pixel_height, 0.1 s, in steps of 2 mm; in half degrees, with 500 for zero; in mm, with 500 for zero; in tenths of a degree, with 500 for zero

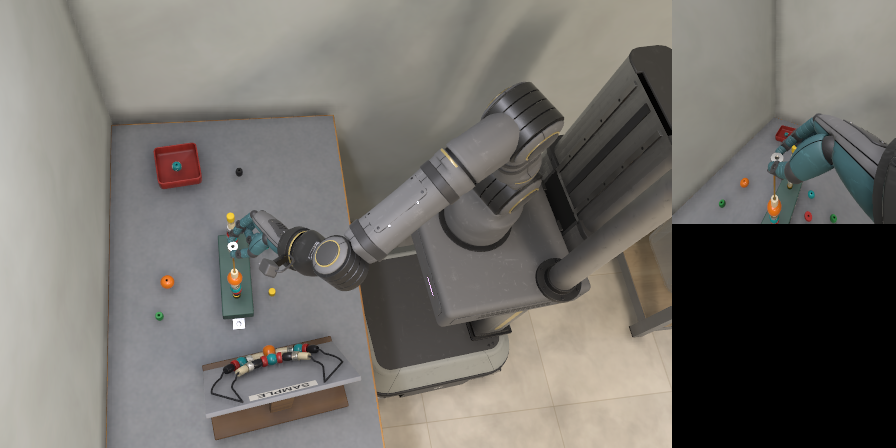R -57 938 387, -65 75 -15, -22 0 98, 4, tips 13 28 105, 14 51 106, 6 37 53. Base. Camera 1959, 10 90 42, 99 -11 0

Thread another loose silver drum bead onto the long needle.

R233249507500500500496t501511497i501489497m500500500 B500500500
